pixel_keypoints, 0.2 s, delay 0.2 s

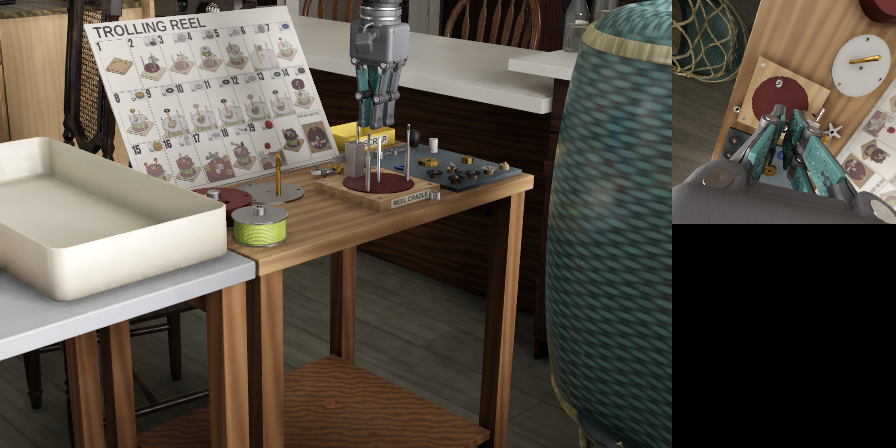R 65 -173 1556, -2 94 33, -78 -23 59, 9. Camera 473, 1 -95 -33

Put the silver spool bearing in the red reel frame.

R546231500550346501537343499
